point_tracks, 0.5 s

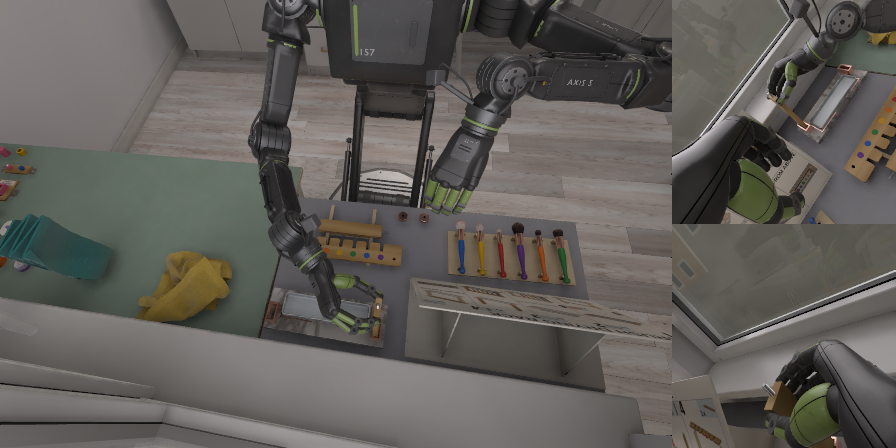R 73 159 670, 94 31 16, -21 86 -47, 30, tips 16 24 124, 21 69 125, 4 70 125, -12 66 122, -27 67 109. L 201 -60 681, 8 49 87, 57 -74 36, 38, tips 15 -20 125, 21 -73 125, 4 -73 126, -12 -74 122, -27 -76 109. Base. Camera 871, -8 -49 -87
0: (313.5, 289.3, 0.651)
1: (375.8, 294.6, 0.682)
2: (371.6, 320.6, 0.658)
3: (0.016, 0.024, 0.124)
4: (0.021, 0.069, 0.125)
5: (0.004, 0.070, 0.125)
6: (-0.012, 0.066, 0.122)
7: (-0.027, 0.067, 0.109)
10: (452.8, 150.1, 0.577)
11: (446.6, 181.2, 0.692)
12: (432.7, 202.6, 0.671)
13: (0.015, -0.020, 0.125)
14: (0.021, -0.073, 0.125)
15: (0.004, -0.073, 0.126)
16: (-0.012, -0.074, 0.122)
17: (-0.027, -0.076, 0.109)
base: (0.000, 0.000, 0.000)

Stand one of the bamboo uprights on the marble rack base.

0: (314.6, 291.1, 0.661)
1: (375.3, 299.9, 0.689)
2: (372.4, 317.9, 0.672)
3: (0.017, 0.048, 0.116)
4: (0.020, 0.055, 0.121)
5: (0.004, 0.062, 0.122)
6: (-0.011, 0.064, 0.121)
10: (452.9, 150.2, 0.577)
11: (446.6, 181.4, 0.692)
12: (432.8, 202.6, 0.671)
